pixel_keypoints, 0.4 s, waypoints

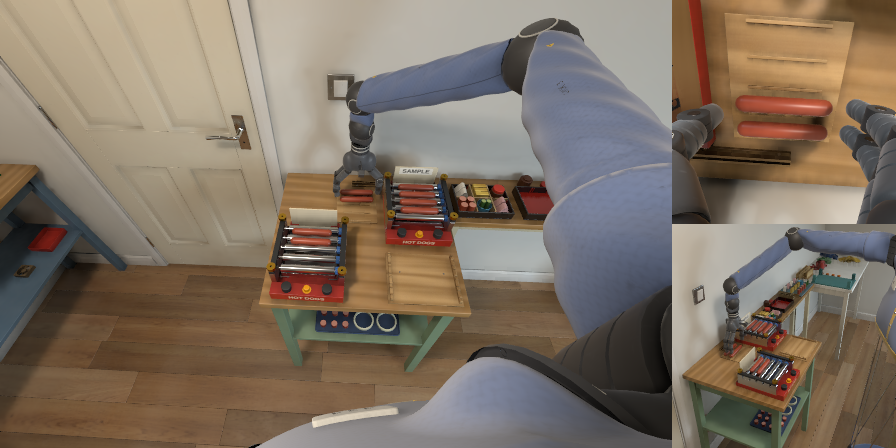R 79 -126 1126, 1 64 77, -100 -2 2, 126, tips 0 -75 177, 15 74 178, -15 73 178. Base. Head -19 51. Camera 870, 0 -63 -78

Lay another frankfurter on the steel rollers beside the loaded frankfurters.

R522419524541456523500455523t500500500i500500500m500499500 B500500500
